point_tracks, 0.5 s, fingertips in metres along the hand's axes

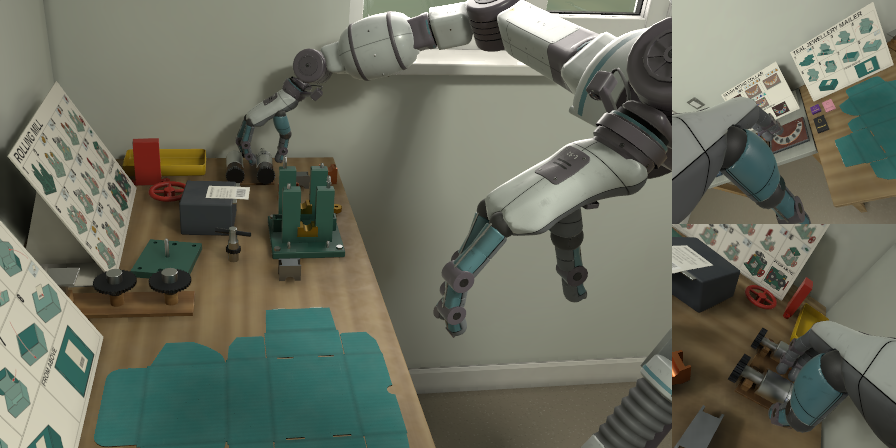R -177 -171 1817, -5 89 46, -99 2 -14, 46, tips 21 25 153, 34 91 154, 9 91 154. L 175 72 712, -5 88 47, 94 -12 33, 119, tips 21 13 152, 30 -130 154, 6 -130 154. Base. Camera 758, 5 -88 -47
0: (264.4, 108.9, 1.761)
1: (277.3, 154.7, 1.821)
2: (251.0, 154.9, 1.812)
3 thumb: (0.021, 0.025, 0.153)
4 index: (0.034, 0.091, 0.154)
5 middle: (0.009, 0.091, 0.154)
10: (535.8, 185.3, 0.656)
11: (572.6, 285.9, 0.735)
12: (451.0, 307.1, 0.689)
13 thumb: (0.021, 0.013, 0.152)
14 index: (0.030, -0.130, 0.154)
15 middle: (0.006, -0.130, 0.154)
base: (0.000, 0.000, 0.000)

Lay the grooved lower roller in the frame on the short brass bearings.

0: (264.5, 113.8, 1.767)
1: (277.4, 159.3, 1.828)
2: (251.0, 159.5, 1.818)
3 thumb: (0.021, 0.024, 0.153)
5 middle: (0.009, 0.092, 0.154)
10: (536.2, 185.1, 0.656)
11: (572.8, 285.8, 0.734)
12: (451.2, 307.1, 0.689)
